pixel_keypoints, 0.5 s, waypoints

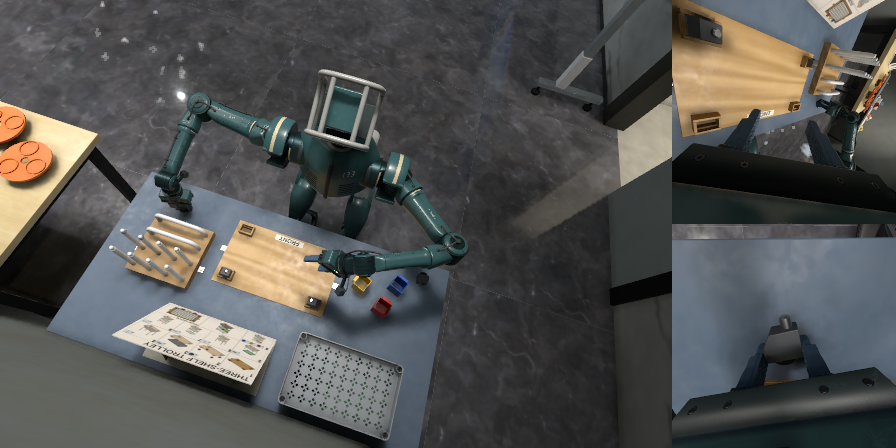R -631 -69 1410, -10 42 90, 99 12 6, 43. L -72 134 1145, -74 6 66, -59 -51 -62, 64. Base. Camera 1949, 10 -41 -91

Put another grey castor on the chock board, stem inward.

R341449470345470475358474470 L489536537457529532469543528
